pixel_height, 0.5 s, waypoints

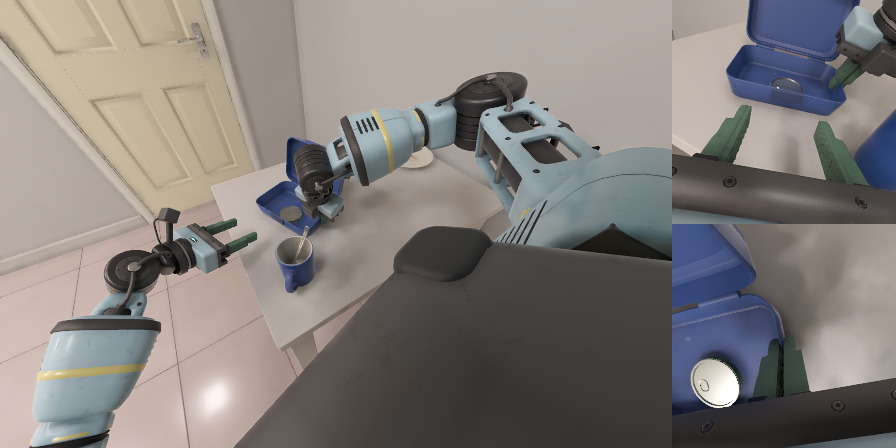R -36 447 434, 3 96 29, 80 15 -58, 3. L -226 405 352, 56 32 76, 81 0 -59, 65. Camera 479, 0 74 68, 100 0 0

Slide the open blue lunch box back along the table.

R324213032500500500501 L241229073499499500500
